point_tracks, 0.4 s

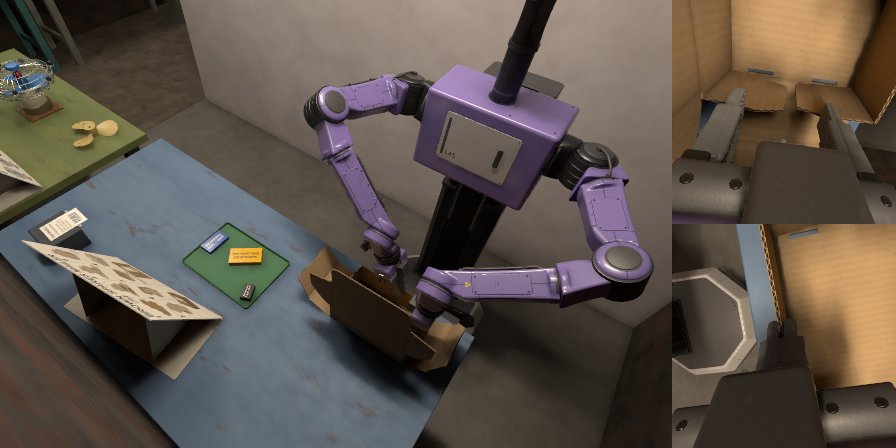R 178 187 1092, 30 78 55, -59 60 -54, 2. L 214 273 992, -3 66 75, 60 -59 54, 69. Base. Camera 1017, 2 -64 -77
0: (388.4, 258.1, 1.026)
1: (400.1, 286.5, 1.098)
2: (396.1, 292.0, 1.086)
10: (428.3, 306.2, 0.902)
11: (426.6, 317.0, 1.017)
12: (409.6, 342.7, 0.968)
base: (0.000, 0.000, 0.000)

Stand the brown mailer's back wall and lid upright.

0: (387.7, 260.4, 1.030)
1: (399.1, 288.9, 1.101)
2: (395.4, 293.8, 1.090)
10: (427.4, 308.3, 0.908)
11: (426.5, 317.6, 1.023)
12: (409.3, 343.7, 0.976)
